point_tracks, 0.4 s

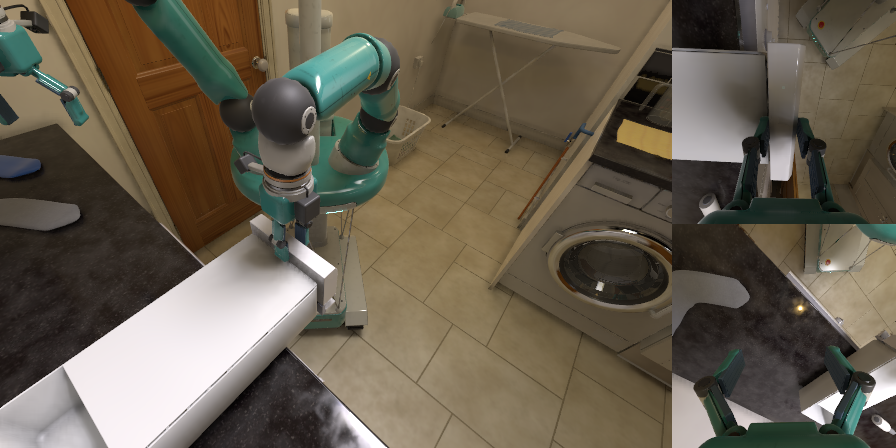R -474 -167 496, -5 69 72, 100 -2 9, 96. L -75 34 513, -7 70 71, 64 -52 56, 34. Camera 741, 5 -69 -72
0: (-10.2, 38.8, 0.409)
1: (7.9, 121.0, 0.491)
2: (84.2, 121.8, 0.501)
10: (287.9, 187.9, 0.427)
11: (302.2, 234.5, 0.528)
12: (279.3, 252.0, 0.497)

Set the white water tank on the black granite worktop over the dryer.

0: (-9.9, 38.3, 0.409)
1: (8.2, 120.6, 0.491)
2: (84.4, 121.3, 0.501)
10: (274.8, 201.7, 0.423)
11: (283.6, 252.5, 0.513)
12: (274.6, 259.2, 0.501)
